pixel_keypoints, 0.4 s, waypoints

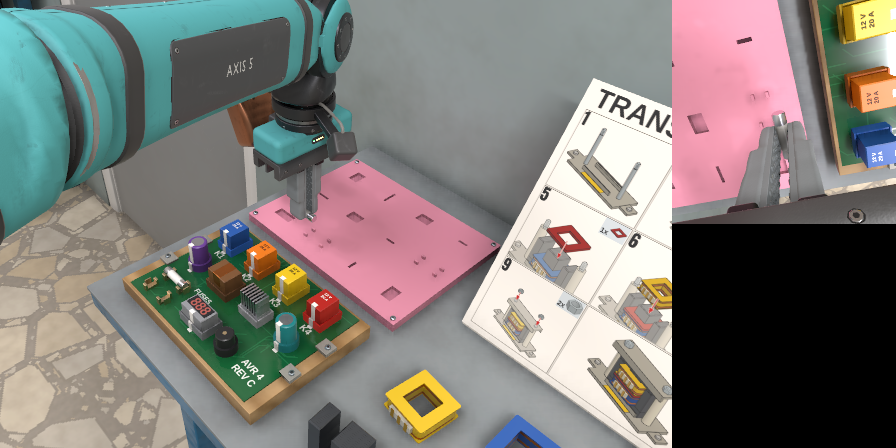R -40 -24 764, -3 77 64, -73 42 -54, 8. Camera 541, 4 -77 -63

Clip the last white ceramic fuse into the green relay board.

R331393384354523395338535399
